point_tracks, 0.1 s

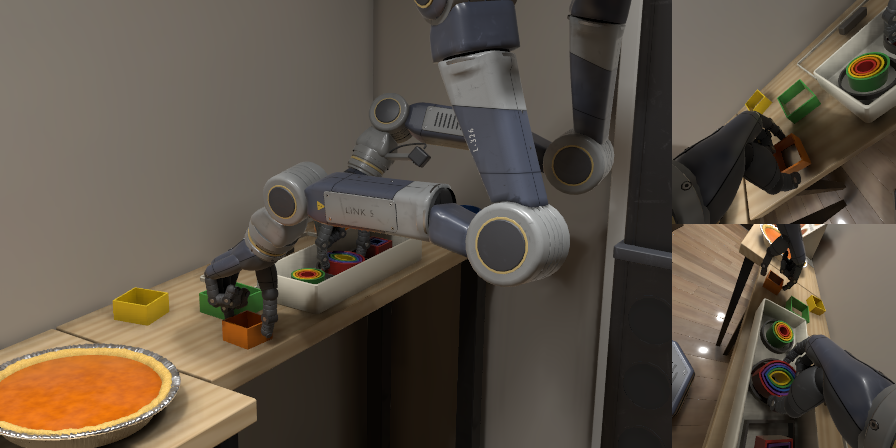R 10 53 1715, 1 95 31, -82 19 -55, 34, tips 15 13 124, 15 79 125, 7 45 63, -10 43 56, -22 41 51. L -122 133 1492, 1 95 31, 76 19 -62, 37, tips 15 -11 124, 15 -82 125, 6 -43 74, -10 -40 66, -21 -39 59. Base. Camera 611, -1 -95 -31
0: (340.6, 183.8, 1.677)
1: (355.1, 253.0, 1.730)
2: (327.3, 260.1, 1.700)
3: (0.015, 0.013, 0.124)
4: (0.015, 0.079, 0.125)
5: (0.007, 0.045, 0.063)
6: (-0.010, 0.043, 0.056)
7: (-0.022, 0.041, 0.051)
10: (243.5, 237.1, 1.456)
11: (261.4, 324.7, 1.475)
12: (232.2, 314.6, 1.510)
13: (0.015, -0.011, 0.124)
14: (0.015, -0.082, 0.125)
15: (0.006, -0.043, 0.074)
16: (-0.010, -0.040, 0.066)
17: (-0.021, -0.039, 0.059)
base: (0.000, 0.000, 0.000)

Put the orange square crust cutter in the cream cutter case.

0: (340.6, 183.9, 1.677)
1: (351.5, 254.0, 1.726)
2: (331.0, 259.2, 1.704)
3: (0.015, 0.016, 0.124)
4: (0.015, 0.076, 0.125)
5: (0.007, 0.045, 0.062)
7: (-0.021, 0.041, 0.052)
10: (243.4, 237.1, 1.455)
11: (259.2, 324.0, 1.477)
12: (234.1, 315.3, 1.507)
13: (0.015, -0.017, 0.124)
14: (0.014, -0.077, 0.125)
16: (-0.010, -0.040, 0.065)
